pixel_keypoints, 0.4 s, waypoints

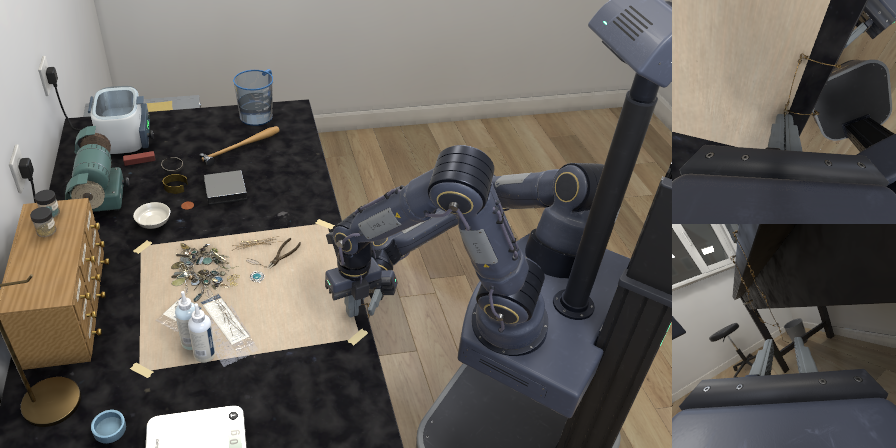R 70 214 1767, -30 63 -72, -90 6 42, 30. L 35 187 1542, -1 76 64, 91 -26 32, 0. Camera 1936, 1 -76 -65

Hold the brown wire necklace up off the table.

R559583475541638486523625493 L517568501519625501511629501
